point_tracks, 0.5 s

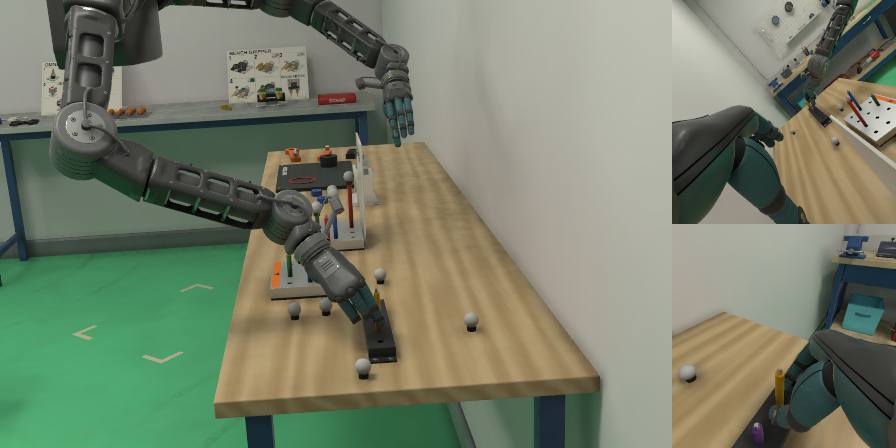R 66 152 1454, 55 75 36, 28 24 -93, 11, tips 15 29 124, 15 66 125, 6 43 74, -10 40 66. L 139 -193 1956, 14 99 -9, 5 8 100, 96, tips 15 12 123, 21 -106 124, 4 -106 125, -13 -107 122. Camera 585, -6 -96 -27
0: (334.7, 261.5, 1.410)
1: (371.6, 311.7, 1.468)
2: (377.6, 318.1, 1.439)
3: (0.015, 0.029, 0.124)
4: (0.015, 0.066, 0.125)
5: (0.006, 0.043, 0.074)
6: (-0.010, 0.040, 0.066)
10: (389.4, 84.3, 1.967)
11: (396.7, 141.1, 2.014)
12: (397.6, 131.9, 1.899)
13: (0.015, 0.012, 0.123)
14: (0.021, -0.106, 0.124)
15: (0.004, -0.106, 0.125)
16: (-0.013, -0.107, 0.122)

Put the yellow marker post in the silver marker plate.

0: (335.1, 261.3, 1.410)
1: (372.6, 312.2, 1.465)
2: (377.3, 317.2, 1.442)
3: (0.015, 0.033, 0.124)
4: (0.015, 0.061, 0.125)
5: (0.006, 0.043, 0.073)
6: (-0.010, 0.041, 0.065)
10: (389.4, 84.3, 1.967)
11: (396.8, 141.2, 2.014)
12: (397.6, 131.9, 1.899)
